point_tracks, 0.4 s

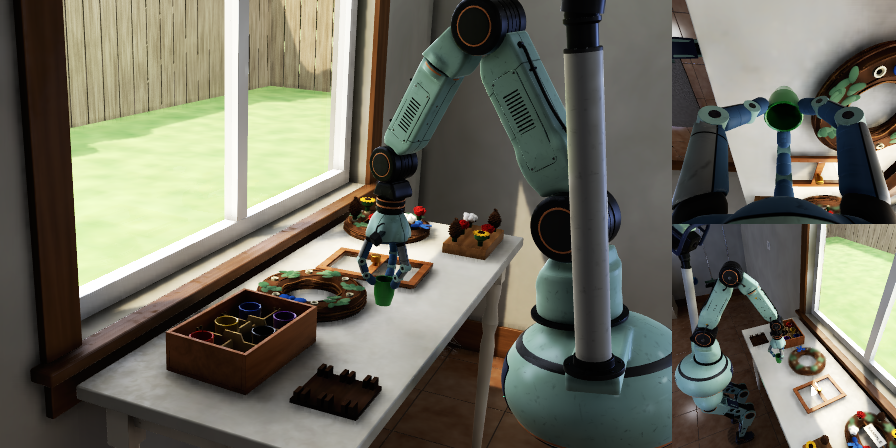R 104 115 1692, -5 95 30, -64 -26 73, 39, tips 0 -28 146, 23 13 146, -25 14 146. Base. Camera 716, 4 -95 -30
0: (388.1, 223.4, 1.656)
1: (393.7, 281.8, 1.671)
2: (374.8, 273.1, 1.713)
3: (0.000, -0.028, 0.146)
4: (0.023, 0.013, 0.146)
5: (-0.025, 0.014, 0.146)
base: (0.000, 0.000, 0.000)

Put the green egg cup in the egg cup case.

0: (361.4, 205.0, 1.583)
1: (364.3, 265.2, 1.602)
2: (351.6, 258.4, 1.636)
3: (0.000, -0.020, 0.143)
4: (0.013, 0.007, 0.142)
5: (-0.015, 0.008, 0.142)
